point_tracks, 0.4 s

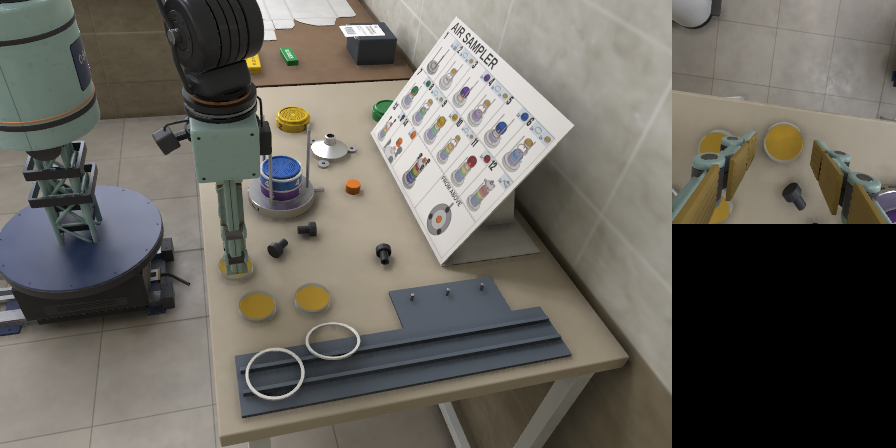R -160 30 813, -7 75 66, -24 -66 71, 68. Base. Camera 632, 7 -75 -66
0: (226.9, 180.7, 0.733)
1: (235.3, 262.4, 0.781)
2: (229.8, 223.5, 0.844)
base: (0.000, 0.000, 0.000)

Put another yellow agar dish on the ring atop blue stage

0: (228.5, 191.8, 0.746)
1: (236.6, 271.5, 0.794)
2: (231.1, 232.6, 0.857)
